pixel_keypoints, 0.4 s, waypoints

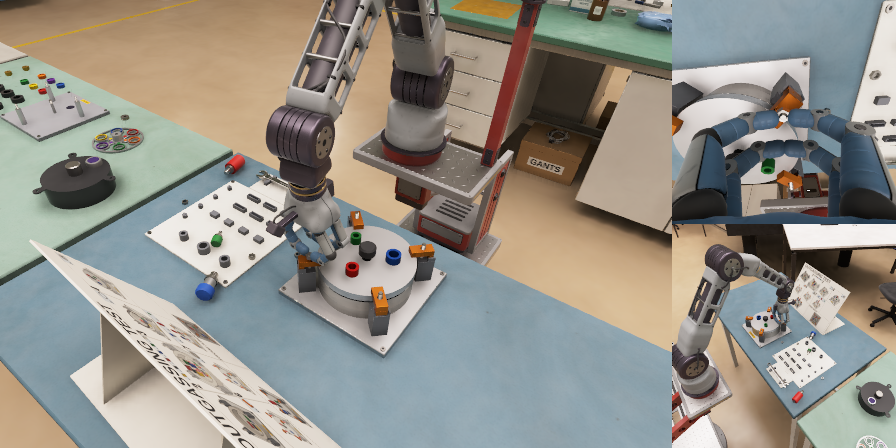R -35 49 834, 6 69 72, -77 -43 48, 8, tips 18 -12 129, 18 12 130, -18 6 129, -18 -6 129. Base. Camera 665, 2 -77 -64

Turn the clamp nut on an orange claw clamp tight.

R474469497484554485484542488t500504498i500492496m500493497r500506496 B500500500
